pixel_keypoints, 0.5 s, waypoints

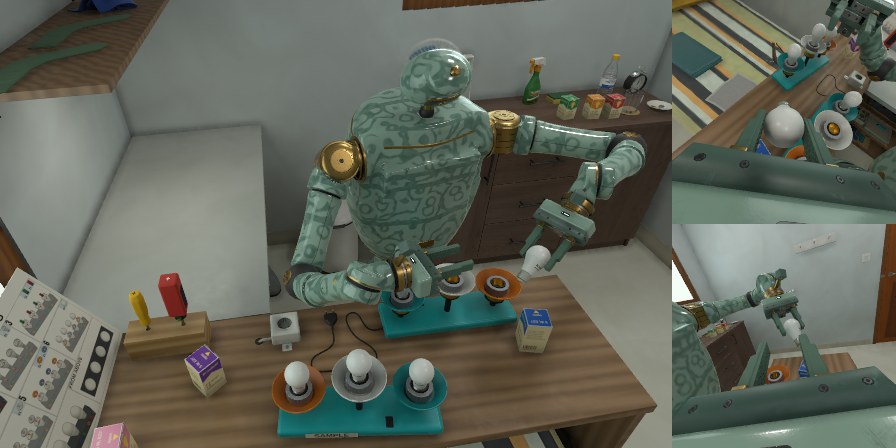R 251 68 925, 95 -21 23, 31 57 -76, 42. L 434 73 986, -60 80 1, -62 -47 63, 49. Base. Camera 949, -3 -79 -61

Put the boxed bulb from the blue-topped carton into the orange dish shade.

R568569500 L696467537665532563691548579 B500500500
